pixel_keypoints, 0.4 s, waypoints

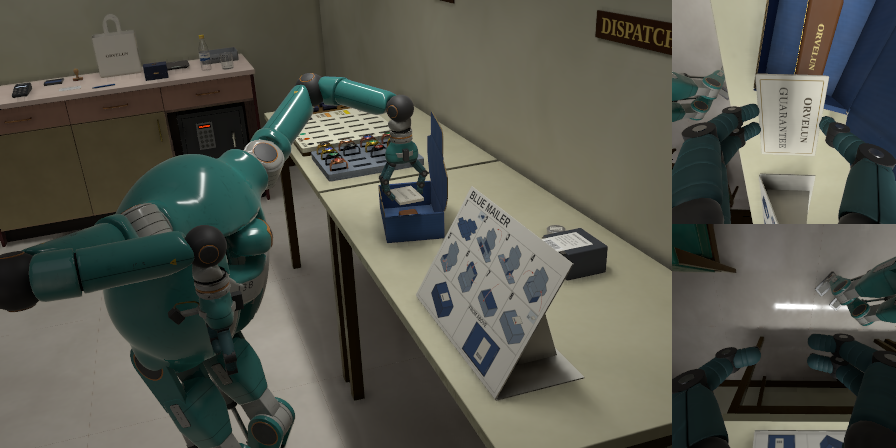R -198 249 1255, 9 90 42, -33 -37 87, 46, tips 0 -32 129, 12 31 131, -12 31 131. L 185 -89 1903, 7 91 40, 97 -16 18, 65, tips 0 48 145, 12 -35 147, -12 -34 147. Base. Camera 879, -9 -91 -41

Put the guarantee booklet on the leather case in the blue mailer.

R380618500395718498388687502t500500500i500500500m500500499 L566390556580446553556450558t500488500i500509499m500510499 B500500500
